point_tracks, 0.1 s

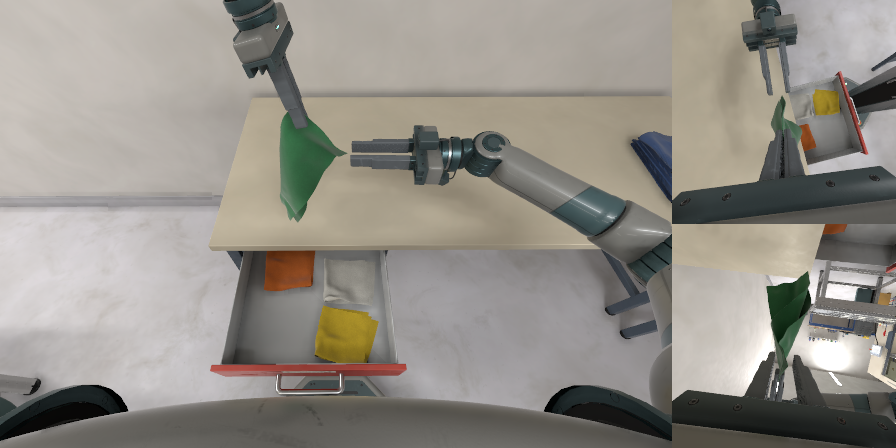R 44 -149 588, -99 -4 12, -10 82 -56, 32. L -68 -200 533, 27 57 77, -10 82 -57, 3. Base. Head 0 55. Camera 1510, 0 -57 -82
0: (414.0, 153.1, 0.574)
1: (356.4, 144.5, 0.603)
2: (355.0, 161.2, 0.573)
10: (271.4, 52.6, 0.440)
11: (298.5, 121.9, 0.526)
12: (300.6, 114.7, 0.539)
base: (0.000, 0.000, 0.000)
head: (0.001, 0.959)

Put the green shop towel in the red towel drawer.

0: (398.6, 153.0, 0.578)
1: (342.1, 144.3, 0.607)
2: (339.9, 160.8, 0.577)
10: (271.2, 52.6, 0.440)
11: (298.5, 121.4, 0.527)
12: (300.3, 115.1, 0.539)
